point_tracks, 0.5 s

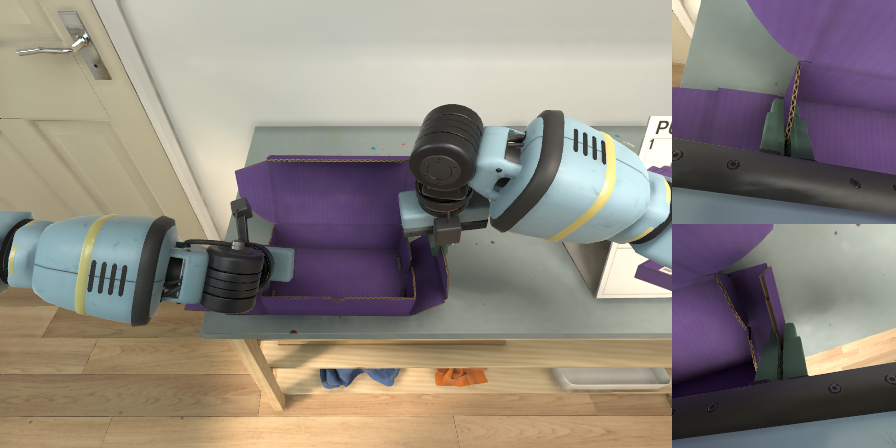R 165 37 530, 21 58 79, 98 -12 -17, 2. L -115 52 615, 7 -7 100, 100 8 -6, 3. Base. Head 0 50. Camera 527, 0 -65 -76
0: (441.7, 198.0, 0.436)
1: (431.2, 246.9, 0.532)
2: (445.4, 245.4, 0.528)
10: (252.9, 262.9, 0.495)
11: (279.1, 251.2, 0.614)
12: (267.2, 250.2, 0.615)
base: (0.000, 0.000, 0.000)
head: (0.001, 0.870)

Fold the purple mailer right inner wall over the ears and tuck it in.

0: (426.3, 193.9, 0.431)
1: (422.5, 243.7, 0.526)
2: (435.4, 242.0, 0.522)
10: (253.1, 264.5, 0.498)
11: (279.3, 252.5, 0.617)
12: (267.1, 251.5, 0.619)
